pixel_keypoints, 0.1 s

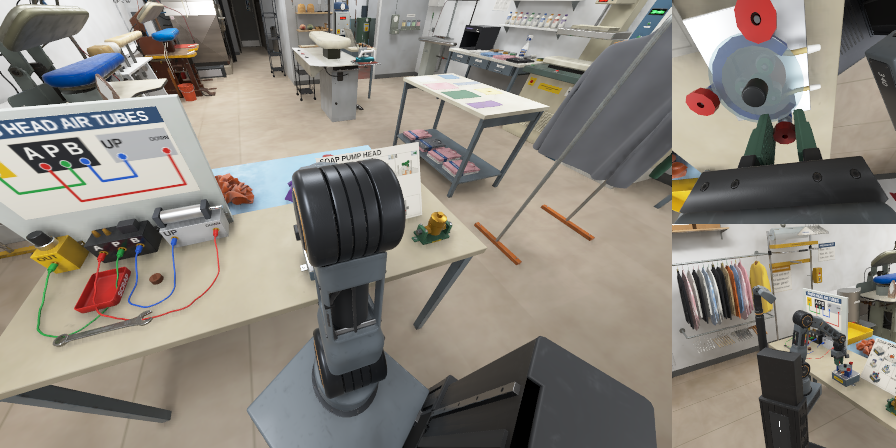R -69 68 689, 0 71 71, 31 67 -67, 25. Base. Head -48 45. Camera 665, 0 -70 -71

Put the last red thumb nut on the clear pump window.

R474490504475527498478539508 B500500500 E501500
